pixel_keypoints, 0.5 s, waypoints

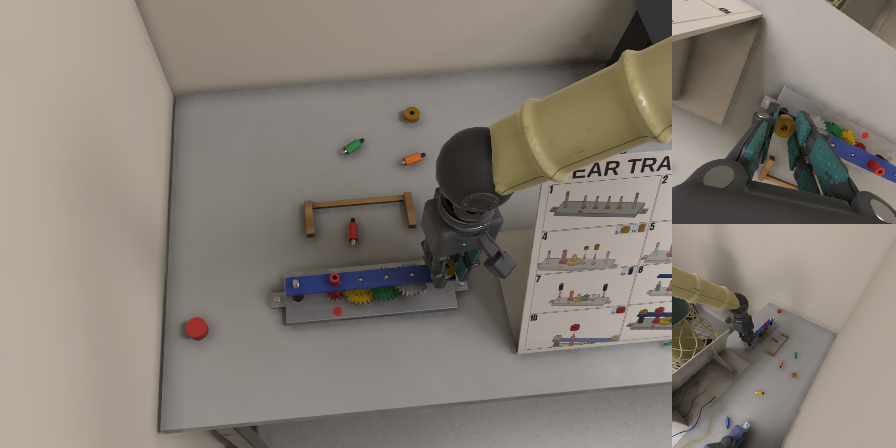R 152 54 812, 3 48 88, -96 25 -11, 23. Camera 829, -2 -46 -89

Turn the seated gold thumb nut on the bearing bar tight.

R624496499618570489600545510
